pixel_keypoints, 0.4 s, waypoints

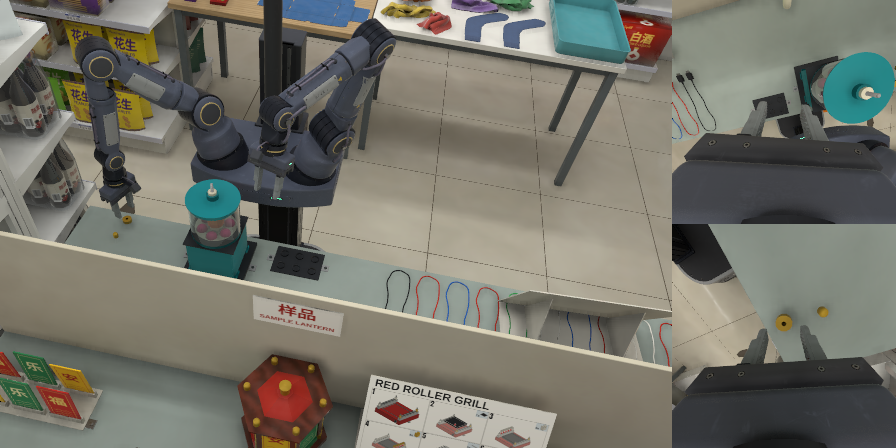R -683 -48 1867, -7 68 73, -47 62 -62, 46. L -181 -90 1523, -18 79 59, -87 -41 28, 48. Base. Camera 1457, 8 -67 -74

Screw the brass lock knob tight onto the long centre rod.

R284451517298481516285500517 L436389500
